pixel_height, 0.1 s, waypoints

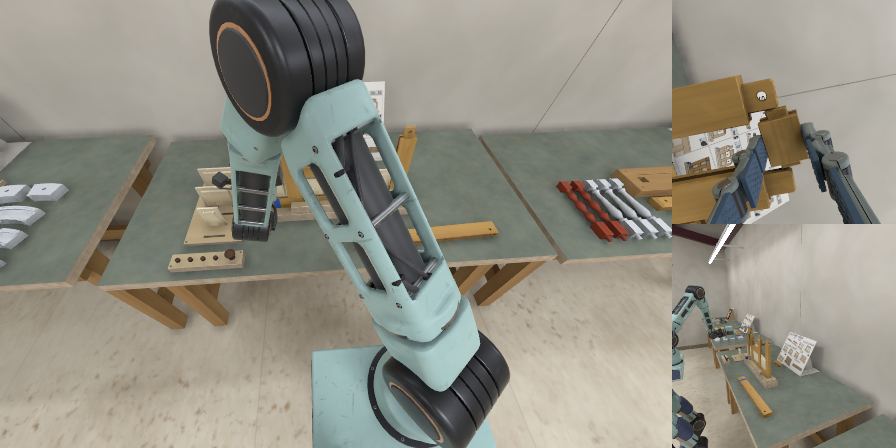R -186 403 587, -8 0 100, -7 -100 -1, 39. Base. Camera 728, 0 79 61, 100 0 0

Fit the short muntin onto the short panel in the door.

R264140320500500500489 B500500500
